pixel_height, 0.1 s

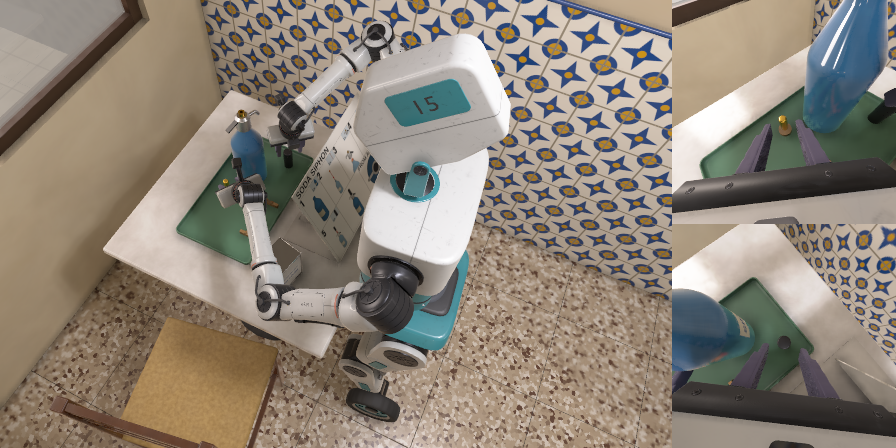R -101 1290 1008, -9 95 30, 96 0 29, 56. L -277 1315 888, -37 71 60, 85 0 52, 44. Base. Camera 1403, 3 87 50, 100 -4 0

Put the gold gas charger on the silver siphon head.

R288149113500500500500 L229184085500499500500 B500500500
